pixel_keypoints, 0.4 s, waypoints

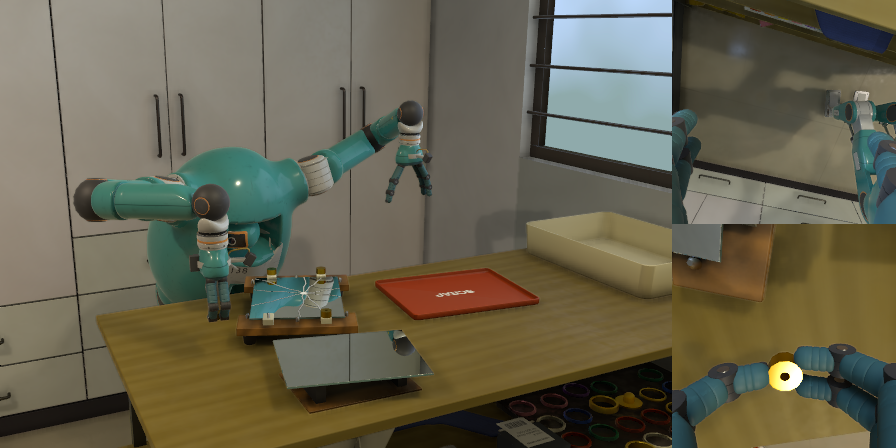R -239 186 1482, 0 97 25, 30 24 -92, 15, tips 0 -18 129, 12 15 130, -12 15 131. L 210 -87 2166, 0 96 26, -79 16 -59, 126, tips 0 75 145, 12 -74 147, -12 -74 147. Base. Camera 640, 0 -97 -26

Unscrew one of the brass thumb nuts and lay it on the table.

R375597509378678504377683513t500504498i500495497m500494496 L572393500
